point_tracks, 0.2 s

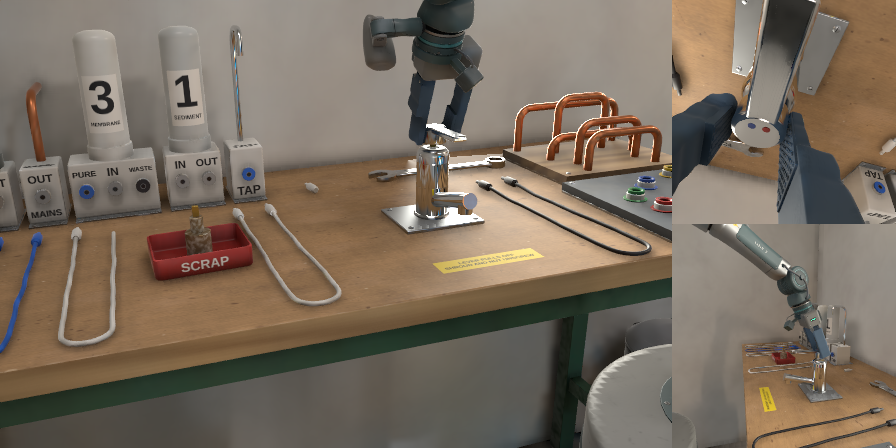R 128 -138 991, -8 74 67, -96 13 -25, 39. Camera 360, -3 -94 -35
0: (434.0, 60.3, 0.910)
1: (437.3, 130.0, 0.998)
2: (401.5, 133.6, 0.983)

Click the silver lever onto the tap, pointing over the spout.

0: (434.0, 63.4, 0.912)
1: (434.6, 133.2, 0.998)
2: (404.7, 136.2, 0.986)
